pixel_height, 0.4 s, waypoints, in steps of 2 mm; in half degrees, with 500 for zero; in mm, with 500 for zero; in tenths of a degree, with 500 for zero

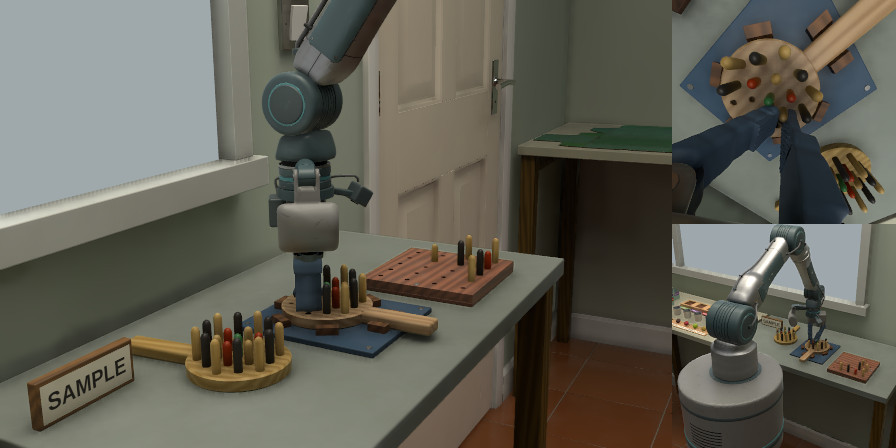R -41 344 972, 0 100 -2, 6 -2 -100, 8. Base. Camera 1200, 0 25 97, 100 2 0

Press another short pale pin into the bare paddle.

R308301427500500500515 B500500500
